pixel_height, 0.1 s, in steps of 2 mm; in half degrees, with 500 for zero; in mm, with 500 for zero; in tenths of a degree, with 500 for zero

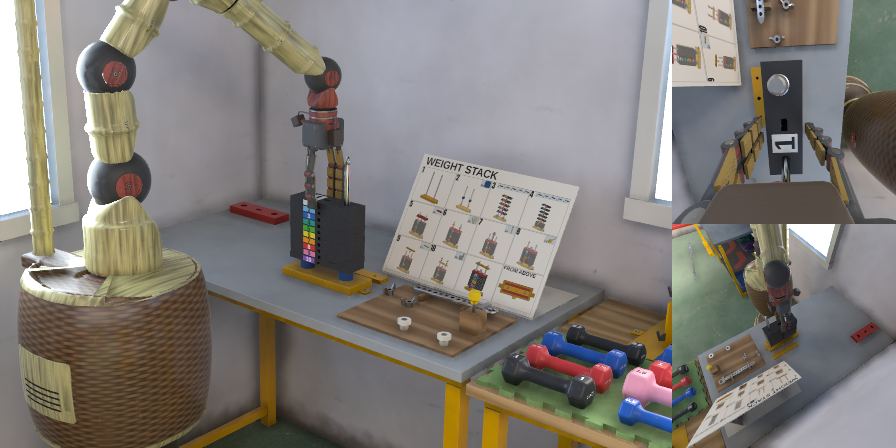R -23 641 2210, 1 100 0, -66 1 -75, 68. Base. Camera 1562, 0 30 95, 100 -1 0

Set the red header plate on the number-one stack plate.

R323193463 B500500500
